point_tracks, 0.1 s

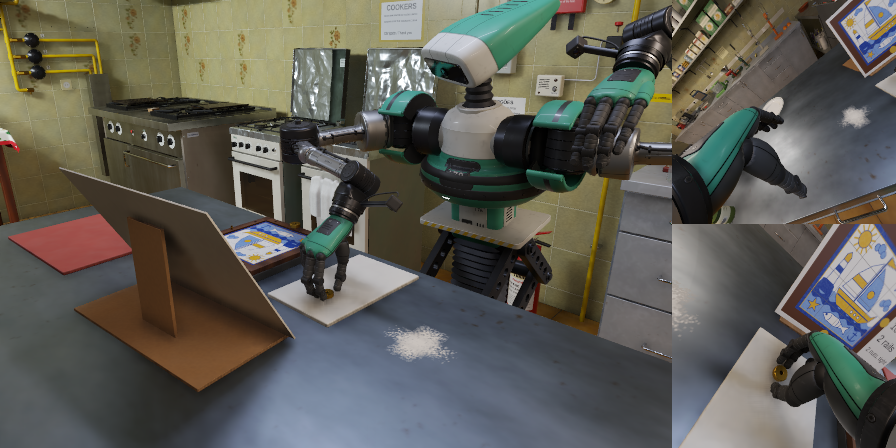R -15 124 965, 0 95 31, -70 22 -67, 30, tips 15 23 124, 23 68 126, 6 68 126, -10 40 66, -21 39 59. L 377 -96 737, -10 97 22, 68 -10 72, 96, tips 15 12 123, 21 -106 124, 4 -106 125, -13 -107 122, -28 -104 102. Base. Camera 468, -1 -94 -34
0: (326.9, 228.4, 0.928)
1: (336.5, 283.8, 0.982)
2: (317.8, 291.9, 0.948)
3: (0.015, 0.023, 0.124)
4: (0.023, 0.068, 0.126)
5: (0.006, 0.068, 0.126)
6: (-0.010, 0.040, 0.066)
7: (-0.021, 0.039, 0.059)
10: (610.6, 72.4, 0.710)
11: (604.2, 157.3, 0.779)
12: (579.4, 157.6, 0.695)
13: (0.015, 0.012, 0.123)
14: (0.021, -0.106, 0.124)
15: (0.004, -0.106, 0.125)
16: (-0.013, -0.107, 0.122)
17: (-0.028, -0.104, 0.102)
base: (0.000, 0.000, 0.000)

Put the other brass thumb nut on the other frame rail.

0: (326.8, 228.3, 0.928)
1: (335.0, 284.4, 0.979)
2: (319.5, 291.1, 0.951)
3: (0.015, 0.027, 0.124)
4: (0.023, 0.062, 0.126)
5: (0.006, 0.062, 0.126)
10: (610.5, 72.5, 0.710)
11: (604.1, 157.4, 0.779)
12: (579.3, 157.8, 0.695)
